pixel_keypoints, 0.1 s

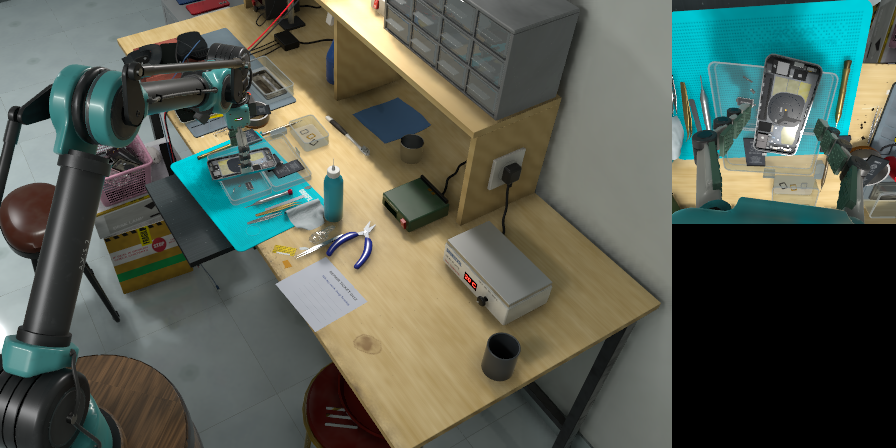R -228 -165 1624, 0 69 72, -33 -68 65, 93. Camera 1107, 0 -69 -72

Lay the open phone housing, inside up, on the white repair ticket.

R400342506
